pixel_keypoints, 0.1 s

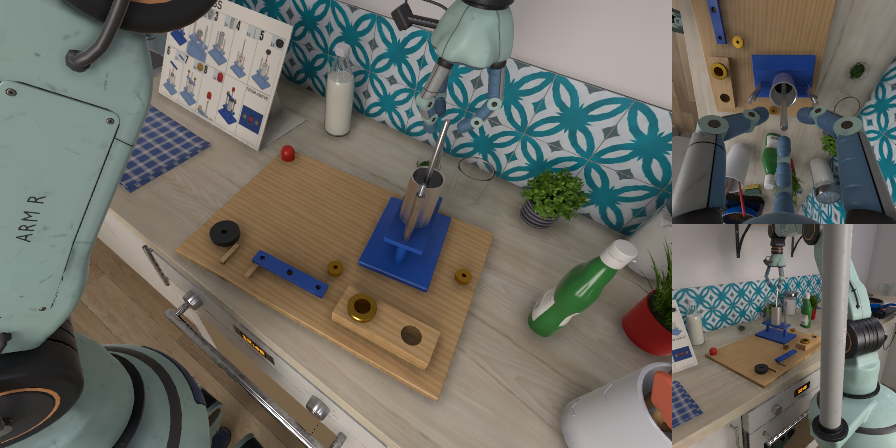R 158 -153 505, -5 64 77, 81 -42 40, 38, tips 0 -28 146, 22 13 147, -23 13 147. Base. Camera 590, 5 -64 -77

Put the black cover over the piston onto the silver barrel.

R620185452567345438616312480t500480500i521512500m481511500 B500500500
